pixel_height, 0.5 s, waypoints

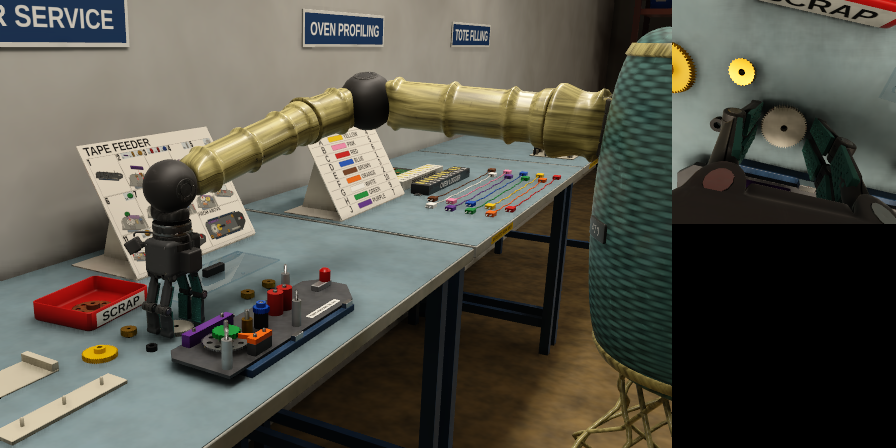R -263 466 1118, 0 100 1, 49 -1 87, 64. Base. Camera 488, 0 25 97, 100 -2 0

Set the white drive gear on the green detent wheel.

R175319020500500500481 B500500500
